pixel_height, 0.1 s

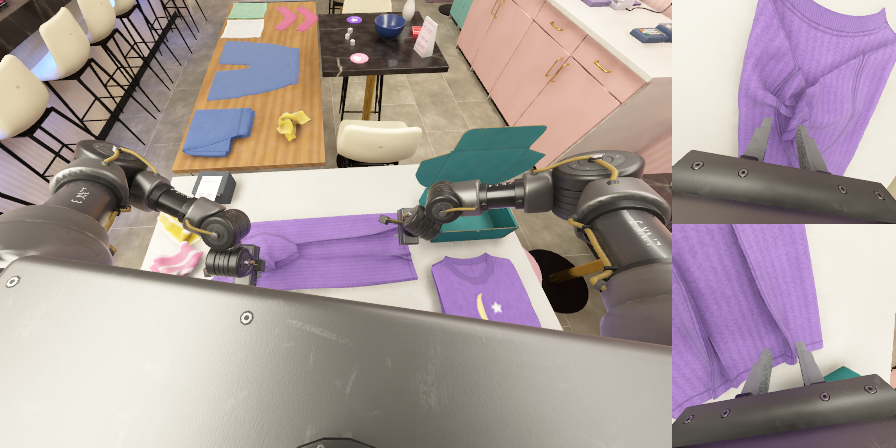R 217 703 352, -3 93 37, -3 -38 93, 34. L -246 694 209, -1 98 21, 1 -21 98, 34. Base. Head 8 62. Camera 762, 0 88 47, 100 0 0

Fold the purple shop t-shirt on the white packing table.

R397229074492507502503 L255266081493490498500 B500500500
